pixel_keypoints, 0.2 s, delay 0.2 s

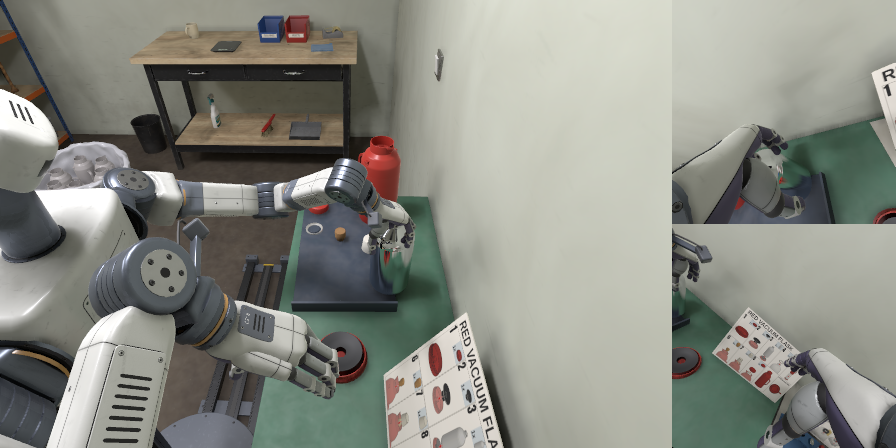R -69 186 496, 2 76 65, 100 -5 3, 96, tips 15 -12 123, 21 106 124, 4 106 125, -13 107 122, -28 104 102. L 125 50 904, 1 76 65, -94 23 -25, 70, tips 15 -4 125, 24 -89 126, 6 -89 125, -10 -40 66, -21 -39 59. Base. Camera 1716, -2 -76 -65

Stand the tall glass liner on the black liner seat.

R434629500 L564420560544486558573475554t500499500i500499500m500499500r500500499l500500500 B500500500
